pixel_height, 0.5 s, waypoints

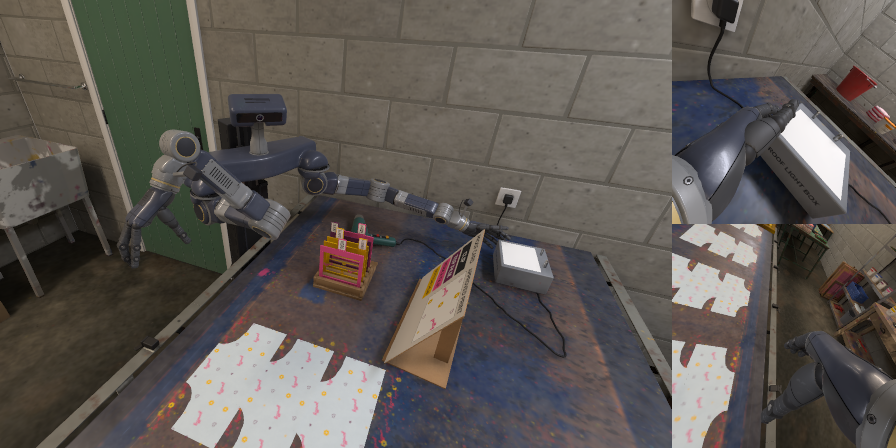R -371 447 606, 13 99 -7, -68 4 -73, 96, tips 15 -12 123, 21 106 124, 4 106 125, -13 107 122, -28 104 102. L 664 703 1071, 49 38 -78, -83 -9 -56, 19, tips 69 -88 86, 30 -119 116, 6 -125 124, -20 -116 119, -43 -101 101. Base. Camera 790, 2 51 86, 100 -5 0

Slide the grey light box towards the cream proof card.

R159250343500500500500t500500500 L504245089502508499494t500500499i500500500m501512505r503511504l500501501 B500500499
